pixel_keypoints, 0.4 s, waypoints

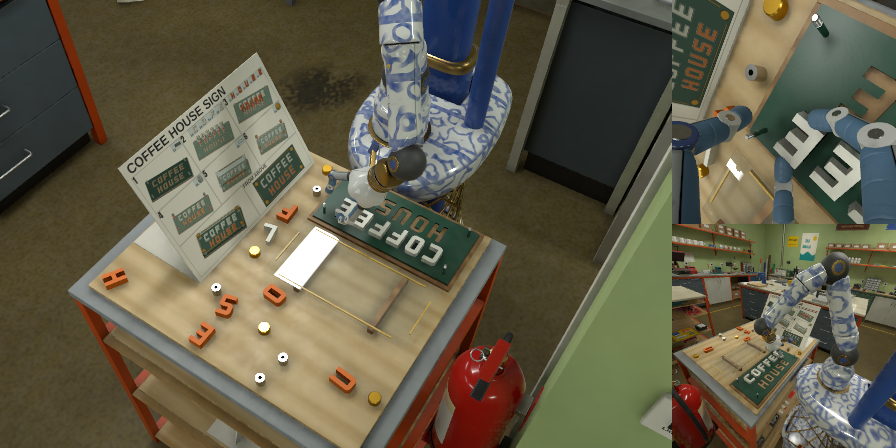R 16 -48 1504, -48 28 83, 69 70 16, 54, tips 0 -40 147, 29 16 146, -29 16 147. Base. Camera 1209, 1 -62 -79

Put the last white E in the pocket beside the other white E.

R534444504497456505516484503t500500500i490499497m510499497 B500500500
